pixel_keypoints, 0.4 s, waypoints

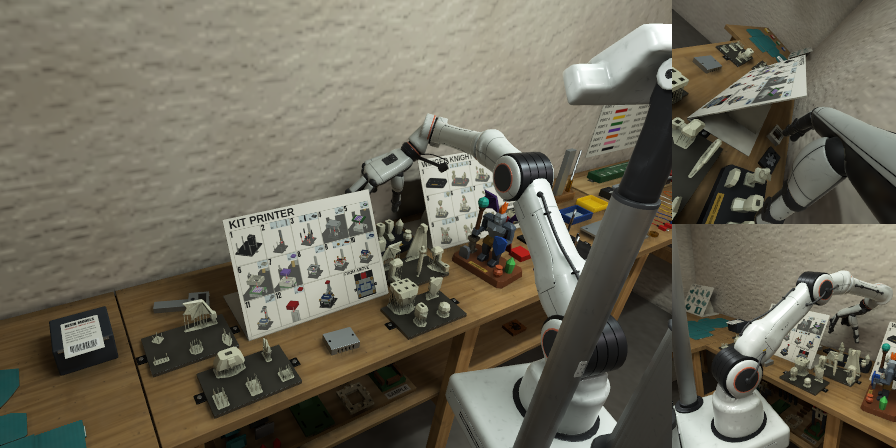R 114 -45 1464, -22 78 58, -90 8 -44, 136, tips 22 -13 176, 34 146 178, 9 148 178, -14 57 94, -30 55 85. Base. Camera 853, 6 -86 -51

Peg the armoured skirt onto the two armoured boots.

R547391461554444455518444472t499521500i500480500m500478500r500500500l500500500 B500500500
